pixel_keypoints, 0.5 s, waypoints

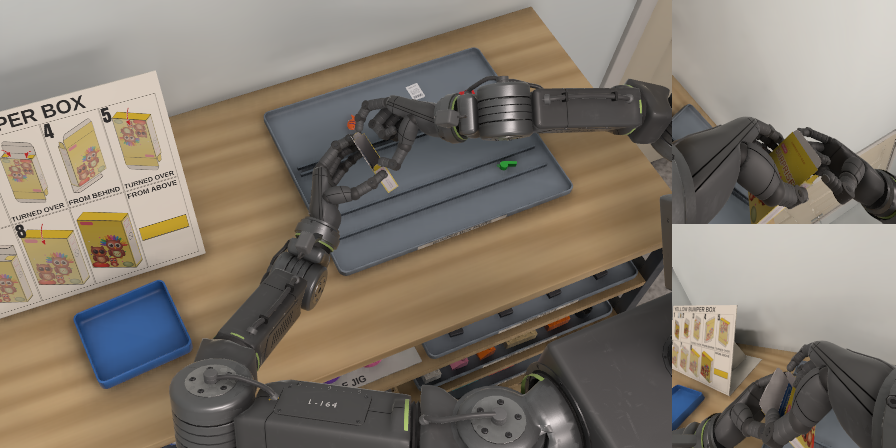R 45 -107 1214, -67 64 37, -46 -76 46, 36, tips 13 7 94, 13 73 95, 5 37 59, -8 34 52, -18 34 47. L 46 -94 1240, 84 -53 -7, 46 78 -42, 56, tips 13 -6 104, 17 -74 105, 3 -74 105, -11 -74 102, -23 -71 92. Base. Camera 1182, 3 -53 -85

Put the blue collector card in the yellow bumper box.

R634238478581355478559308480t500500500i500500500m500500503r500500503l500499503 L461468500541425502521376497t499478497i499512499m500508499r500503500l500500500 B500500500
